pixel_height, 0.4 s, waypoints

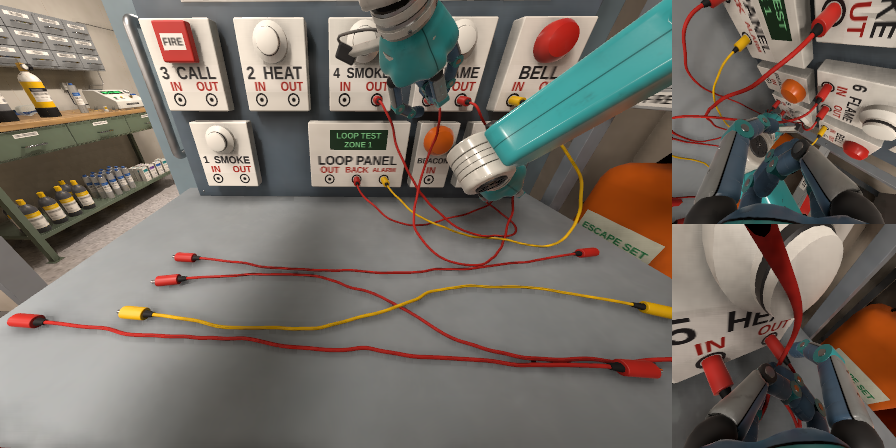R 361 181 452, 71 38 59, 50 32 -81, 0, tips 0 24 79, 16 0 123, 0 -5 96, -16 0 123. L 138 20 377, 52 62 58, -37 -45 81, 0, tips 0 -23 79, 17 0 123, 0 6 96, -17 0 123. Base. Head 0 32. Camera 245, 0 53 85, 100 0 0

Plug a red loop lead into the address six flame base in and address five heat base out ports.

R504183069500500500500t500500505i500500501m500494490r499500500 L389128194489469512500t500500505i500500500m500506490r499500500 B500500500
